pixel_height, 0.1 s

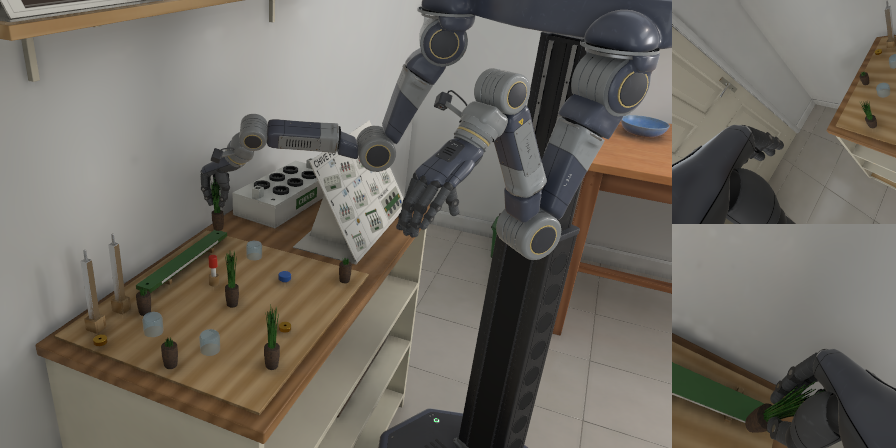R -278 683 1472, 0 100 0, -85 0 53, 13, tips 15 30 124, 24 57 126, 7 59 125, -10 41 61, -21 40 55. L 182 451 945, 0 100 0, 81 0 59, 96, tips 15 12 123, 21 -106 124, 4 -106 125, -13 -107 122, -28 -104 102. Base. Camera 835, 2 45 89, 100 -5 0

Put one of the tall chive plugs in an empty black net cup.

R220188164500511500487t500506499i499497499m500499500r500500500l500500500 L429216384 B500500500
